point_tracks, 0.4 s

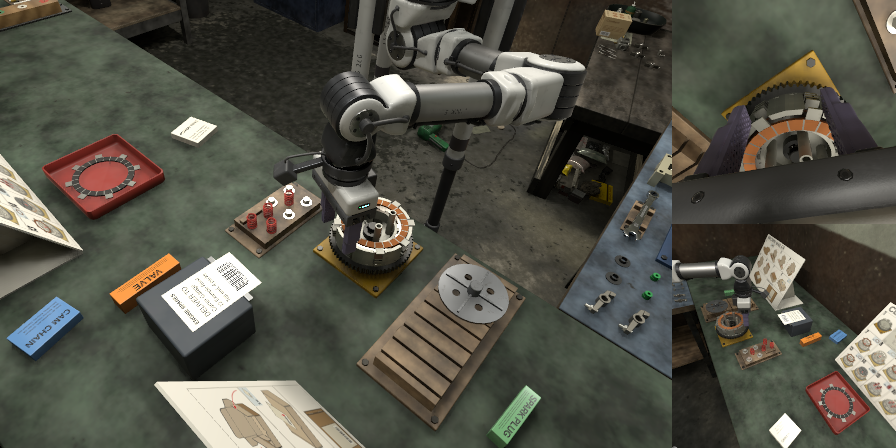R 4 9 697, -7 67 74, -45 -68 57, 61. Base. Camera 610, 7 -67 -74
0: (344.2, 171.3, 0.608)
1: (349.7, 247.5, 0.673)
2: (326.0, 211.7, 0.720)
base: (0.000, 0.000, 0.000)

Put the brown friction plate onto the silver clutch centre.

0: (344.1, 175.6, 0.613)
1: (348.1, 248.4, 0.682)
2: (327.4, 217.1, 0.722)
